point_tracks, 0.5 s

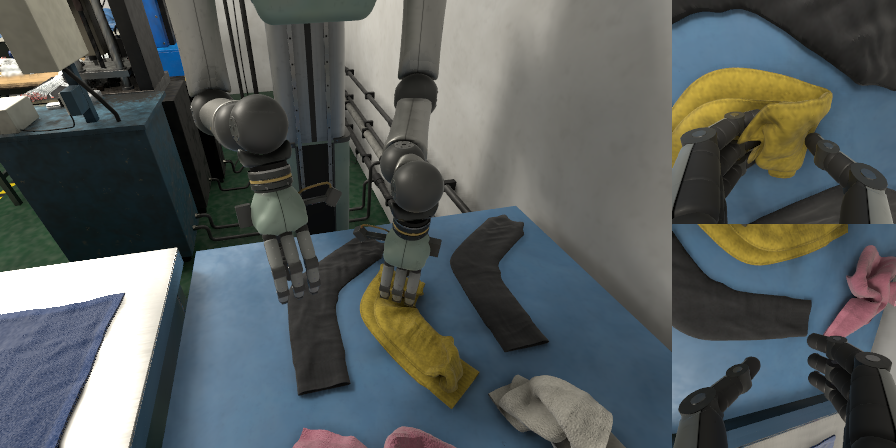R -67 86 533, 15 94 30, 32 24 -91, 50, tips 0 -35 145, 23 32 146, 0 33 147, -23 33 146. L 129 115 673, 3 73 68, 35 -65 68, 43, tips 0 31 145, 23 -29 147, 0 -29 146, -23 -30 147. Base. Camera 1378, -2 -78 -62
0: (275.9, 204.3, 0.497)
1: (287.4, 270.1, 0.565)
2: (296.9, 287.6, 0.502)
3: (0.000, -0.035, 0.145)
4: (0.023, 0.032, 0.146)
5: (0.000, 0.033, 0.147)
6: (-0.023, 0.033, 0.146)
10: (407.5, 238.7, 0.591)
11: (404.1, 269.6, 0.695)
12: (397.1, 294.3, 0.652)
13: (0.000, 0.031, 0.145)
14: (0.023, -0.029, 0.147)
15: (0.000, -0.029, 0.146)
16: (-0.023, -0.030, 0.147)
base: (0.000, 0.000, 0.000)

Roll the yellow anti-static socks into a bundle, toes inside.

0: (275.9, 204.2, 0.497)
1: (287.4, 270.0, 0.565)
2: (296.9, 287.6, 0.501)
4: (0.023, 0.033, 0.146)
5: (0.000, 0.033, 0.146)
10: (409.7, 223.3, 0.580)
11: (405.7, 259.3, 0.681)
12: (398.7, 283.1, 0.636)
13: (0.000, 0.032, 0.145)
14: (0.023, -0.029, 0.146)
16: (-0.023, -0.030, 0.146)
